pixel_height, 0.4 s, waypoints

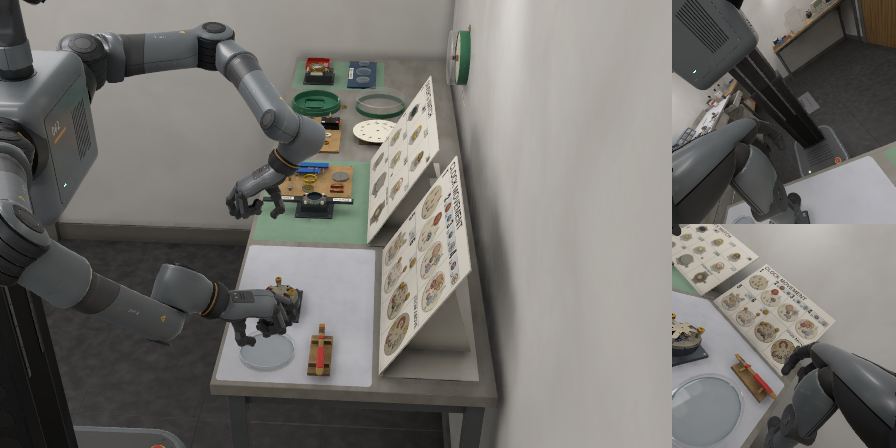R -114 979 1125, 30 95 8, 92 -31 25, 38, tips 17 9 115, 27 84 117, 6 43 75, -13 40 66. L -166 928 1446, 0 100 0, 99 0 17, 39, tips 17 -9 116, 27 -84 117, 6 -44 75, -13 -40 67. Base. Camera 1092, 0 55 84, 100 -1 0

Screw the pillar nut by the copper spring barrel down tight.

R270333112500500500499t500501500i500500500m500500500r500500499 L255216164500499501500t500500500i500500500m500500500r500500500 B500500500
